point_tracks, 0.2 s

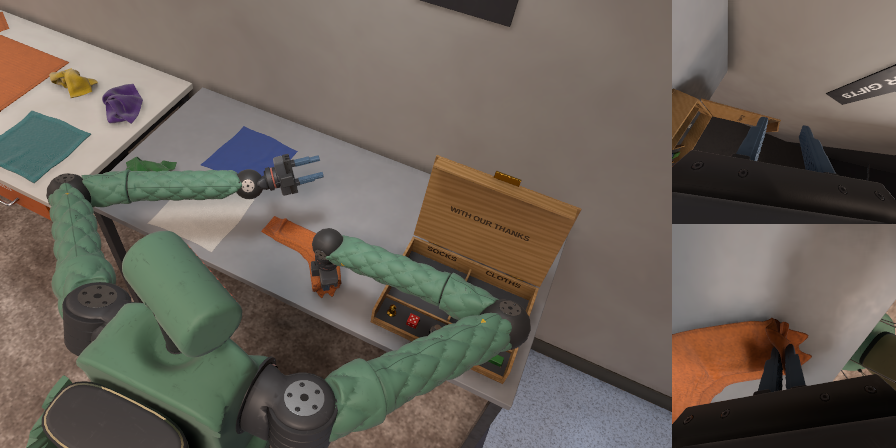R -31 183 1707, -5 61 79, 16 78 -60, 6. L -55 -168 1677, 97 -25 4, -18 -81 -55, 45. Base. Camera 2258, 4 -63 -78
0: (326.1, 261.5, 1.612)
1: (324.1, 280.2, 1.715)
2: (325.4, 287.6, 1.699)
10: (277.0, 176.1, 1.672)
11: (314.3, 156.6, 1.659)
12: (318.7, 175.7, 1.695)
base: (0.000, 0.000, 0.000)

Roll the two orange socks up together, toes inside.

0: (326.1, 262.4, 1.616)
1: (324.1, 281.4, 1.717)
2: (325.4, 288.4, 1.702)
10: (276.3, 178.5, 1.676)
11: (314.1, 160.1, 1.677)
12: (317.9, 181.4, 1.695)
